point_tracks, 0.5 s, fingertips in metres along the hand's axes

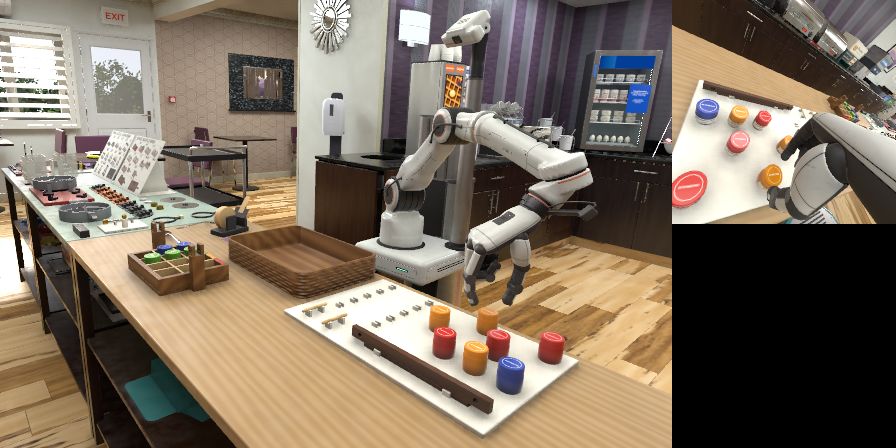R 324 152 954, -3 97 26, -100 0 -10, 31, tips 21 30 176, 22 103 178, 9 61 105, -14 57 94, -30 55 84. Base. Camera 1248, 3 -97 -25
0: (497.1, 240.9, 0.922)
1: (501.9, 295.6, 0.956)
2: (478.4, 295.9, 0.951)
3 thumb: (0.021, 0.030, 0.176)
4 index: (0.022, 0.103, 0.178)
5 middle: (0.009, 0.061, 0.105)
6 ring: (-0.014, 0.057, 0.094)
7 little: (-0.030, 0.055, 0.084)
base: (0.000, 0.000, 0.000)

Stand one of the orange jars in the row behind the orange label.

0: (495.8, 245.0, 0.925)
1: (500.7, 299.4, 0.959)
2: (477.2, 299.8, 0.954)
5 middle: (0.008, 0.062, 0.105)
6 ring: (-0.014, 0.057, 0.093)
